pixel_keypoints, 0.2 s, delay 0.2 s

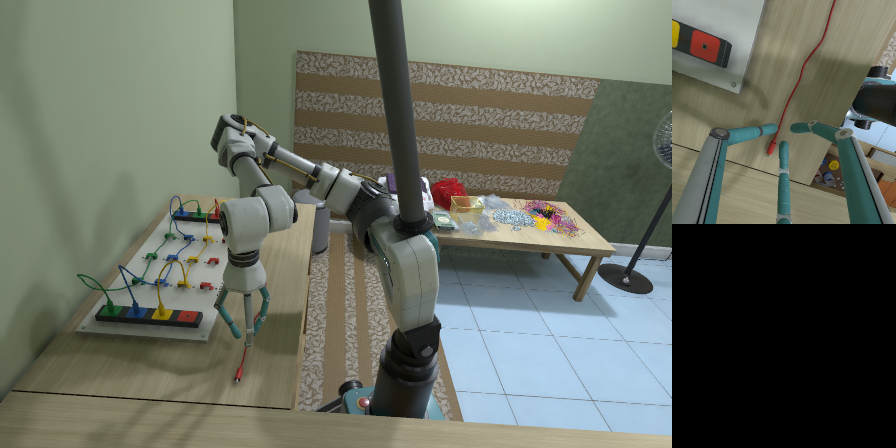R -196 245 895, -8 87 49, 98 16 -12, 23, tips 0 -18 200, 16 9 199, -16 9 199. Base. Camera 732, 8 -87 -49

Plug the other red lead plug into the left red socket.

R406632478396692479419697479t500499500i500500500m500500500 B500500500
